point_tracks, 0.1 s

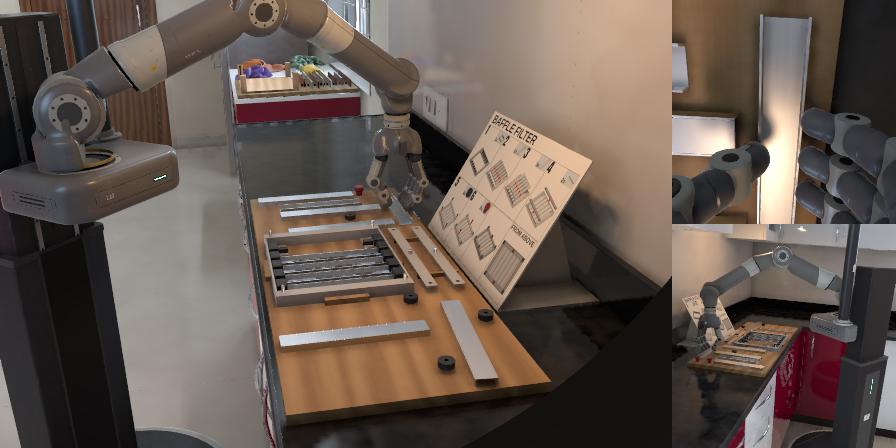R 145 -63 1651, 3 93 36, 99 -9 15, 21, tips 0 -23 176, 30 21 178, 0 21 178, -30 21 178. Base. Camera 586, -3 -93 -36
0: (395.7, 148.0, 1.608)
1: (387.4, 197.4, 1.648)
2: (403.8, 196.0, 1.654)
3: (0.000, -0.023, 0.176)
4: (0.030, 0.021, 0.178)
5: (0.000, 0.021, 0.178)
6: (-0.030, 0.021, 0.178)
base: (0.000, 0.000, 0.000)

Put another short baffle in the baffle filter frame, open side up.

0: (395.6, 148.0, 1.608)
1: (387.6, 197.4, 1.648)
2: (403.5, 196.0, 1.653)
3: (0.000, -0.021, 0.176)
4: (0.030, 0.018, 0.178)
5: (0.000, 0.019, 0.178)
6: (-0.030, 0.019, 0.178)
